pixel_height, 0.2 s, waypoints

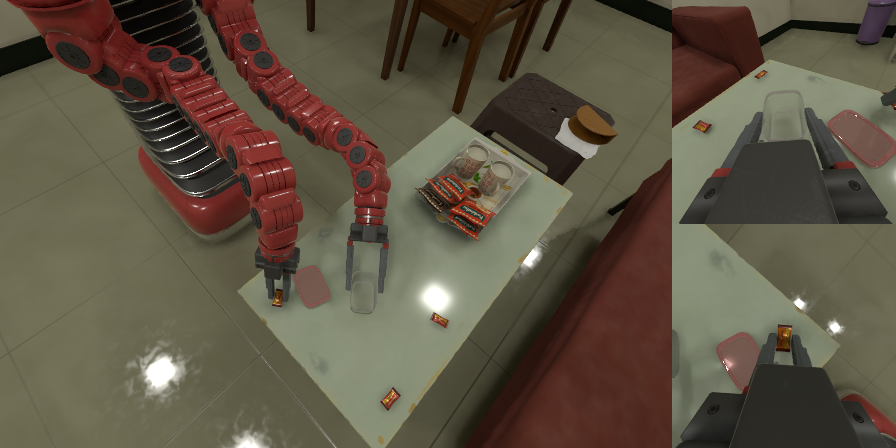R -85 683 205, -4 94 -35, -99 1 16, 22. L 105 660 221, -5 46 -89, -100 5 8, 60. Camera 724, 5 87 50, 100 -6 0

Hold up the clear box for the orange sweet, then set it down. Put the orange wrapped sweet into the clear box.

R289279067498477500498 L363262080497519489498
